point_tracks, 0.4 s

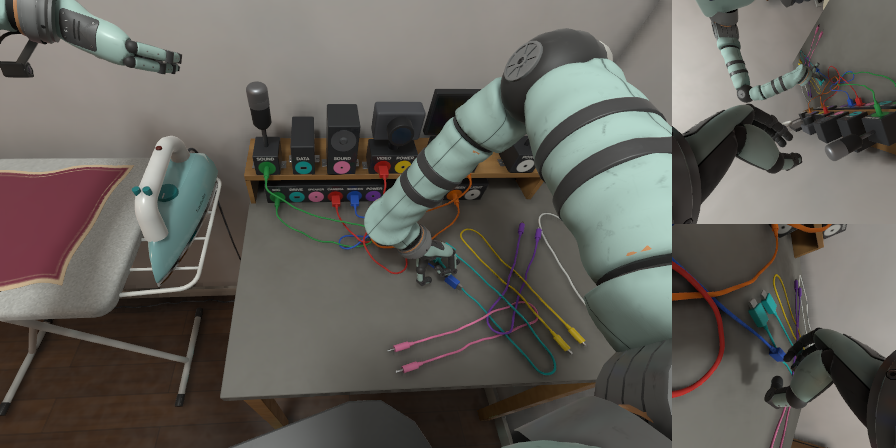R 206 115 650, 18 88 45, 94 -28 19, 15, tips 14 20 90, 14 59 92, 6 37 63. L -244 -233 455, 43 -23 87, -84 -44 30, 20, tips 13 -23 105, 18 -55 105, 4 -56 105. Base. Head -19 46. Camera 605, 3 -61 -79
0: (434.7, 228.1, 0.596)
1: (429.2, 282.5, 0.646)
2: (444.6, 276.9, 0.653)
3: (0.014, 0.020, 0.090)
4: (0.014, 0.059, 0.092)
5: (0.006, 0.037, 0.063)
10: (64.1, 34.7, 0.350)
11: (153.6, 54.7, 0.461)
12: (172.9, 62.7, 0.449)
13: (0.013, -0.023, 0.105)
14: (0.018, -0.055, 0.105)
15: (0.004, -0.056, 0.105)
base: (0.000, 0.000, 0.000)
head: (-0.332, 0.811)

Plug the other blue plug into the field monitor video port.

0: (434.9, 227.2, 0.597)
1: (431.5, 281.3, 0.648)
2: (445.9, 275.1, 0.655)
3: (0.014, 0.021, 0.090)
4: (0.014, 0.058, 0.091)
10: (63.9, 34.7, 0.350)
11: (153.4, 54.7, 0.461)
12: (172.8, 62.8, 0.448)
14: (0.018, -0.056, 0.106)
